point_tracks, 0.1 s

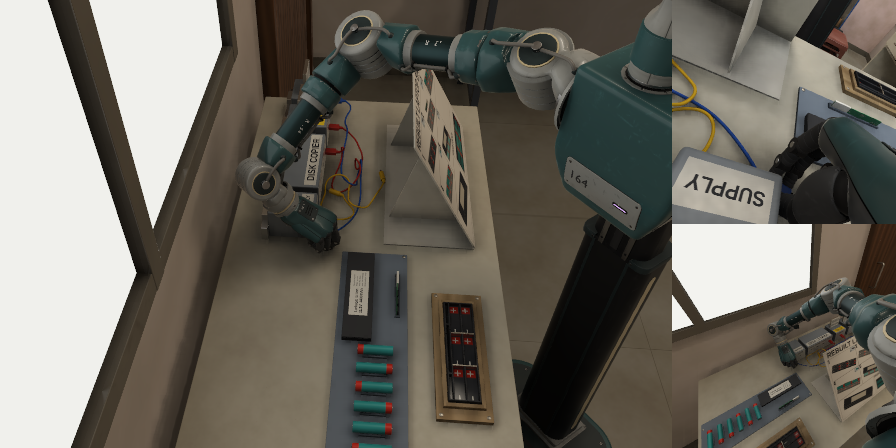R -33 35 1364, 5 57 82, 96 19 -19, 5, tips 15 37 124, 24 57 125, 6 56 125, -10 40 65, -21 39 58. Base. Camera 1012, 1 -70 -71
0: (315.2, 205.5, 1.266)
1: (313.8, 238.4, 1.366)
2: (325.0, 240.7, 1.362)
3: (0.015, 0.037, 0.124)
4: (0.024, 0.057, 0.125)
5: (0.006, 0.056, 0.125)
6: (-0.010, 0.040, 0.065)
7: (-0.021, 0.039, 0.058)
base: (0.000, 0.000, 0.000)

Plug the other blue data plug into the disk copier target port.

0: (315.3, 205.6, 1.266)
1: (314.9, 238.7, 1.366)
2: (324.0, 240.6, 1.362)
3: (0.016, 0.052, 0.120)
4: (0.023, 0.050, 0.123)
5: (0.006, 0.050, 0.122)
6: (-0.010, 0.040, 0.062)
7: (-0.020, 0.039, 0.056)
